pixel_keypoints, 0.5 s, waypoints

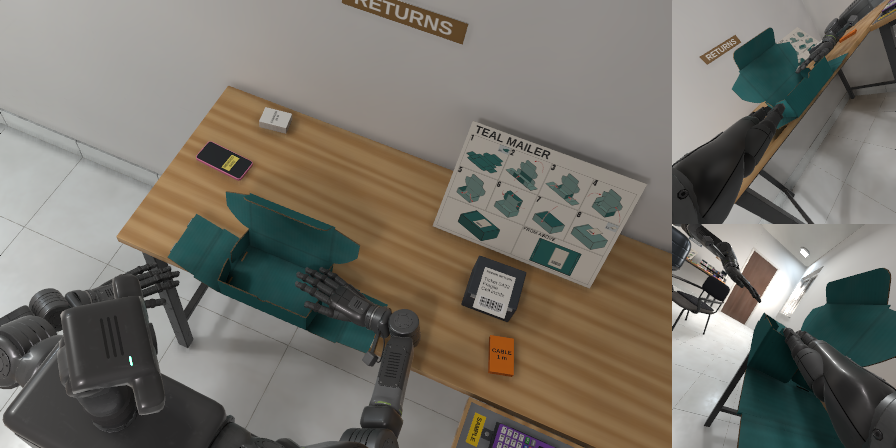R -35 207 1580, -59 20 78, -63 -73 -28, 30, tips 55 104 75, 27 144 96, 4 153 102, -18 145 97, -40 123 85. L -439 192 1520, 27 35 90, -80 60 1, 29, tips 56 -104 74, 26 -143 97, 4 -153 102, -18 -143 100, -40 -123 85. Base. Camera 2257, 5 -53 -85

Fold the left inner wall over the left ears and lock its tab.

R515622505492643505477619504t499499503i500500500m500500500r500500500l499495505 L280618516295648515313623520t499501501i500500500m500500500r500498496l500499500 B500500500
